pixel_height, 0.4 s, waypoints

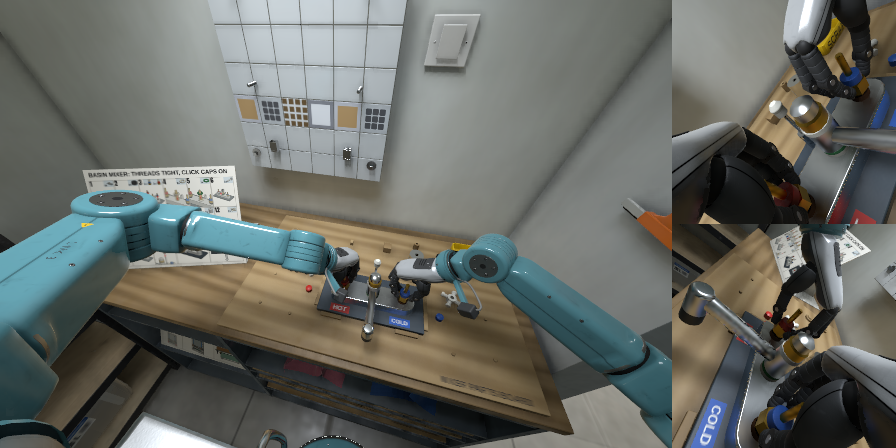R 169 495 291, 1 100 0, -82 1 57, 16, tips 16 31 124, 25 63 126, 5 61 125. L 21 495 326, 0 100 -1, -63 -1 -78, 17, tips 15 -30 124, 24 -61 125, 7 -63 125. Base. Camera 577, 0 67 74, 100 0 0

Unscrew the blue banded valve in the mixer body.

R404293082500407501485t500510497i498493498m500496499 L343280082501406500485t502489497i498504499m500507497
